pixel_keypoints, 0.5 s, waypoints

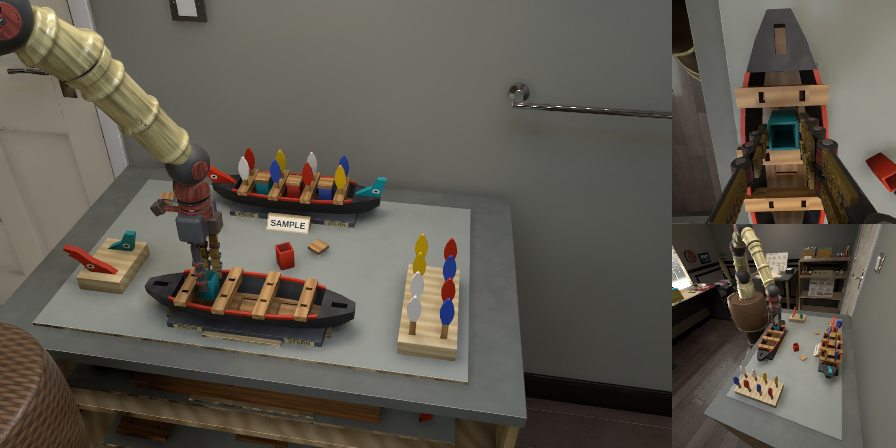R -273 111 1289, 1 81 59, 18 -58 80, 36. Base. Camera 966, -1 -81 -59

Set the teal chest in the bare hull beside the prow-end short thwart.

R363508501367586503375565498 B500500500
